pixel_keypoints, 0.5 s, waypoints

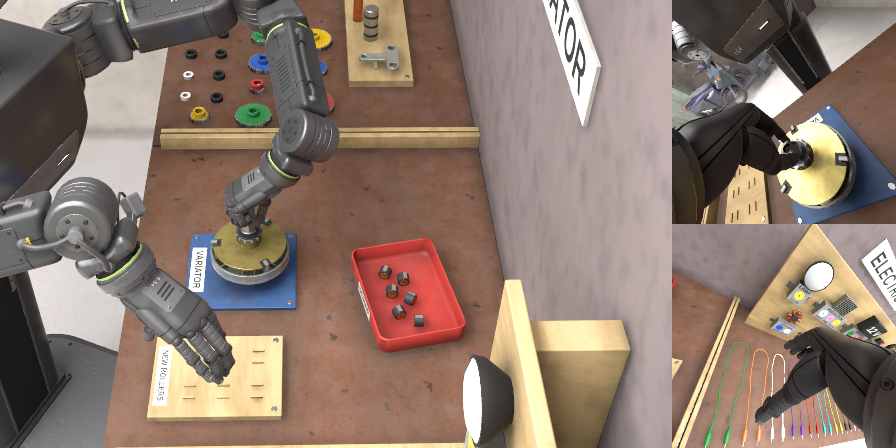R -167 139 1133, -2 72 70, 92 28 -27, 81, tips 13 -10 103, 18 89 104, 3 90 105, -11 90 102, -24 88 86. L -140 -3 1600, -1 72 70, 99 -9 11, 6, tips 13 -26 104, 14 -52 105, 5 -38 53, -9 -36 47, -18 -35 43. Base. Camera 1235, 1 -71 -70

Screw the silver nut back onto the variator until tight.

R341575500312662500390704500 L408411500418496499405495501t501486496i501513496m500500501r500500500l500500500 B500500500
